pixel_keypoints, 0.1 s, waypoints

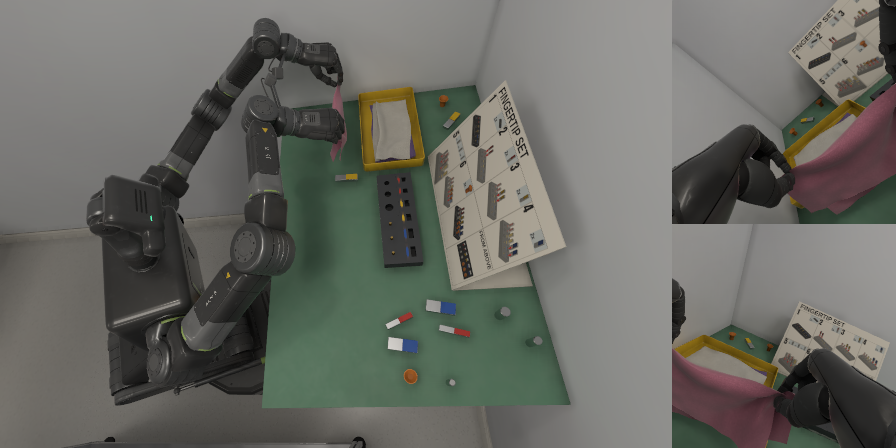R 2 -243 860, 40 13 91, 91 -17 -38, 0, tips 15 42 124, 16 57 125, 7 45 63, -10 43 56, -22 41 51. L 0 -412 945, 42 32 85, -91 18 38, 0, tips 16 -40 123, 17 -55 124, 6 -45 62, -10 -43 56, -22 -42 51. Base. Camera 846, -14 -44 -89

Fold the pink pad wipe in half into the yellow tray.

R483332505499363505506361506t500506498i501494498m500500500r499500500l500500500 L483241506497292507506287504t501489496i502512495m500500500r500500500l501500501 B560500501
